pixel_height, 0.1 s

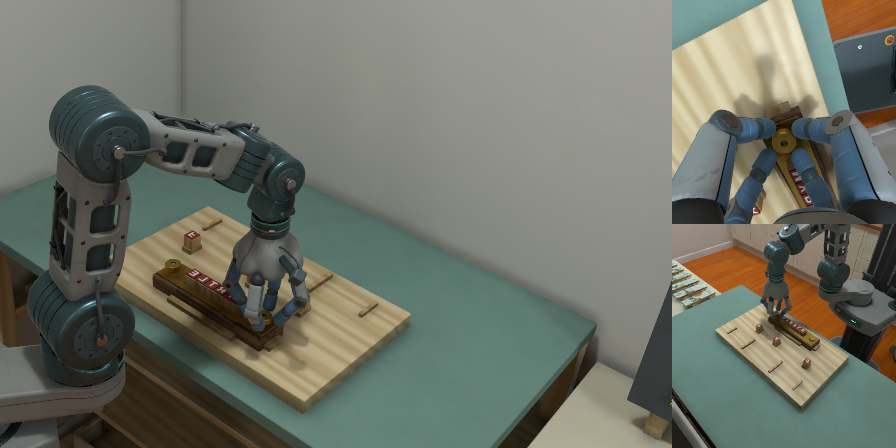R -32 871 1102, 0 100 0, -96 0 26, 32, tips 0 -26 157, 25 0 157, 0 26 158, -26 0 157. Camera 956, 5 53 85, 100 -10 0

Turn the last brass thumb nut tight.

R263311085500446500494t500504500i496500500m500495500r504500500
